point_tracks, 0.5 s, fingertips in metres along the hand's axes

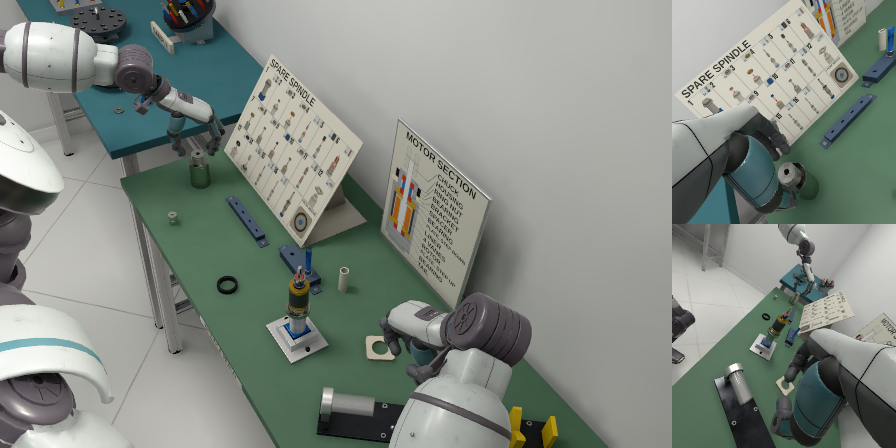R 115 232 1092, -7 70 71, -50 -64 59, 12, tips 24 35 133, 26 81 135, 9 55 93. L -347 -189 1615, -7 71 70, -96 15 -25, 50, tips 22 -23 153, 33 -93 155, 9 -93 154. Base. Camera 1143, 7 -71 -70
0: (415.0, 318.7, 1.008)
1: (409.2, 369.1, 1.083)
2: (398.3, 354.4, 1.102)
3 thumb: (0.024, 0.035, 0.133)
4 index: (0.026, 0.081, 0.135)
5 middle: (0.009, 0.055, 0.093)
10: (191.2, 106.4, 1.531)
11: (180.8, 148.6, 1.606)
12: (209.4, 145.2, 1.624)
13 thumb: (0.022, -0.023, 0.153)
14 index: (0.033, -0.093, 0.155)
15 middle: (0.009, -0.093, 0.154)
base: (0.000, 0.000, 0.000)

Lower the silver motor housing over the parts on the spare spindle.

0: (415.0, 318.7, 1.007)
1: (409.2, 369.2, 1.083)
2: (398.3, 354.3, 1.102)
3 thumb: (0.024, 0.034, 0.133)
5 middle: (0.009, 0.055, 0.092)
10: (193.1, 112.5, 1.546)
11: (183.1, 153.9, 1.622)
12: (211.2, 150.4, 1.639)
14 index: (0.033, -0.092, 0.155)
